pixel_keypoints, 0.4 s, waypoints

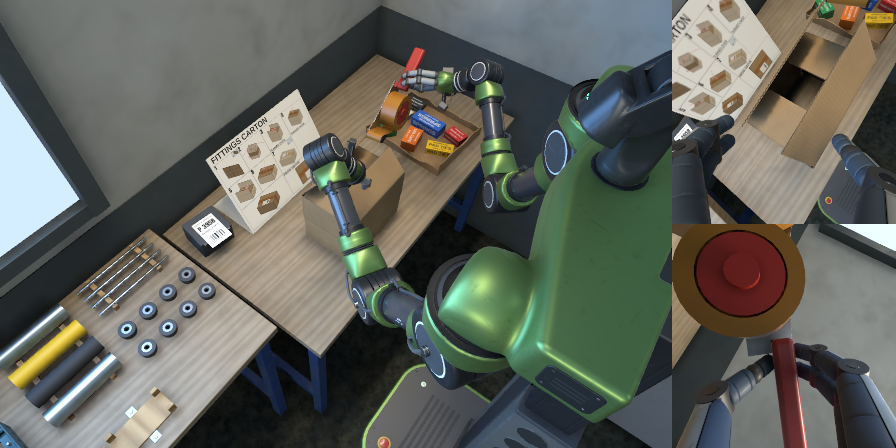R 211 -423 1467, -97 -9 24, -23 -11 -97, 16, tips 0 -17 145, 12 16 146, -12 16 146. L 19 -120 1346, -10 11 99, 97 25 7, 107, tips 0 62 146, 12 -62 146, -12 -61 147. Base. Camera 1368, 1 -58 -82

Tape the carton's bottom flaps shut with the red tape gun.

R619311576581309568581305579t500527487i500479490m500479491 L498412520526436507483410529t500500500i500500500m500500500 B500500500
